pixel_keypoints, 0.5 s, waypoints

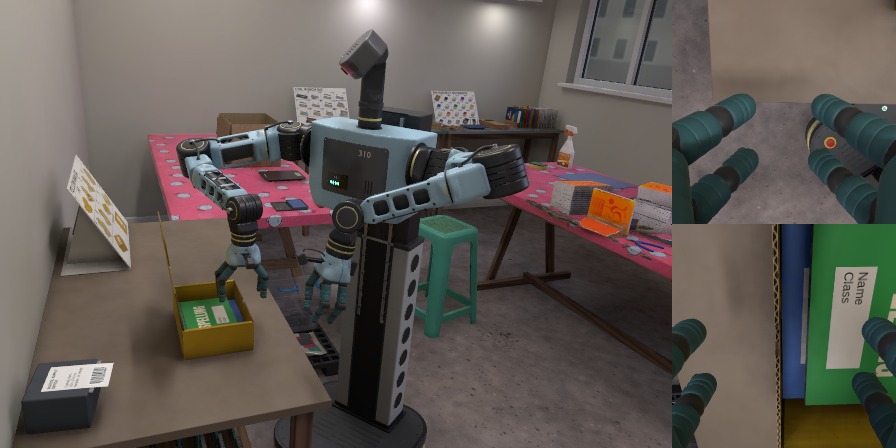R -237 170 1358, -9 94 33, -93 4 -37, 87, tips 18 -51 131, 19 52 131, -19 51 131, -19 -51 131. L -35 186 1158, -30 93 23, -37 -34 87, 30, tips 19 23 131, 19 -23 131, -19 -24 131, -19 23 131. Base. Camera 729, 6 -94 -34

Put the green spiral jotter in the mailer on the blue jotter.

R407553509423614507389620512t500509500i500489500m500489500r500511500 L499552500478619502488637498i500501500m500500500r500500500 B500500500
